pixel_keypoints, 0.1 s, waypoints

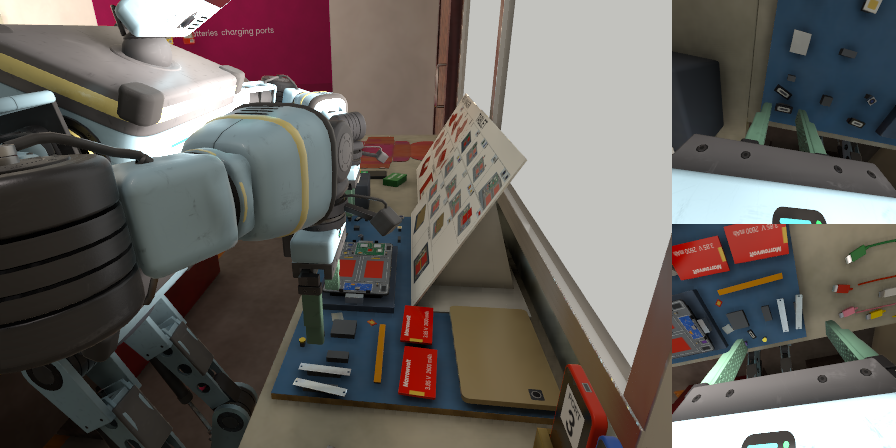R -15 107 571, 4 91 40, -16 40 -90, 110. L 35 -41 1119, 4 92 40, -15 40 -90, 35. Base. Camera 460, -4 -91 -40

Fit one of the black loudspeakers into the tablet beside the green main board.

R482497501496582501478667500 L511414503511486507514475500 B500501500
